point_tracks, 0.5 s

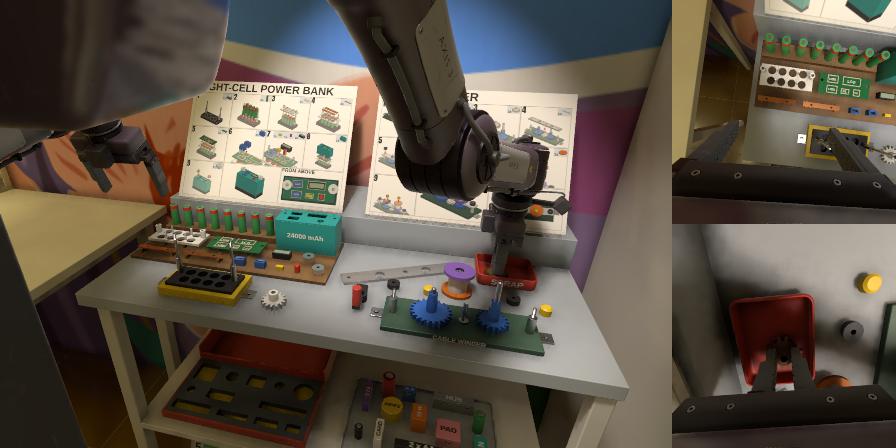R 325 84 824, -1 90 43, -24 42 -88, 17. L -382 -70 774, 6 70 71, 98 8 -17, 110. Base. Camera 457, 1 -90 -43
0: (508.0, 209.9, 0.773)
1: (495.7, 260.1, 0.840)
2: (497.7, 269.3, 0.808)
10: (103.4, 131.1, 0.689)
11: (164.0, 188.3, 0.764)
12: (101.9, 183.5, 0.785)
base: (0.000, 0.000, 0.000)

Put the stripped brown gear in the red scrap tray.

0: (507.9, 210.6, 0.774)
1: (495.3, 258.9, 0.848)
2: (498.1, 271.9, 0.802)
10: (103.9, 131.0, 0.690)
11: (164.3, 188.3, 0.764)
12: (102.3, 183.5, 0.785)
